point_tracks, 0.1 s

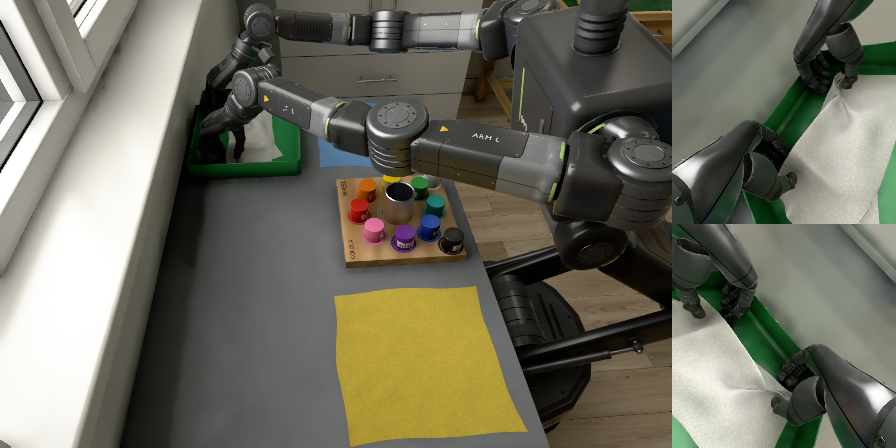R -261 -278 1153, 0 68 73, -92 29 -27, 23, tips 15 28 124, 21 66 125, 4 66 125, -13 66 121, -28 68 109. L -240 -160 1045, 0 68 74, 94 26 -23, 23, tips 15 -28 124, 21 -66 126, 4 -66 125, -12 -66 122, -27 -67 109. Base. Camera 687, 0 -67 -74
0: (220.6, 65.0, 1.065)
1: (237.7, 108.2, 1.159)
2: (220.5, 112.1, 1.147)
3: (0.015, 0.028, 0.124)
4: (0.021, 0.066, 0.125)
5: (0.004, 0.066, 0.125)
6: (-0.013, 0.066, 0.121)
7: (-0.028, 0.068, 0.109)
10: (217.9, 105.0, 0.957)
11: (236.4, 153.5, 1.040)
12: (219.3, 149.2, 1.050)
13: (0.015, -0.028, 0.124)
14: (0.021, -0.066, 0.126)
15: (0.004, -0.066, 0.125)
16: (-0.012, -0.066, 0.122)
17: (-0.027, -0.067, 0.109)
base: (0.000, 0.000, 0.000)

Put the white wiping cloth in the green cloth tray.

0: (219.7, 61.6, 1.058)
1: (236.8, 105.4, 1.152)
2: (219.6, 109.2, 1.141)
6: (-0.013, 0.066, 0.122)
10: (217.2, 101.2, 0.952)
11: (235.5, 150.2, 1.035)
12: (218.8, 146.0, 1.045)
14: (0.021, -0.066, 0.125)
15: (0.004, -0.065, 0.125)
17: (-0.028, -0.067, 0.109)
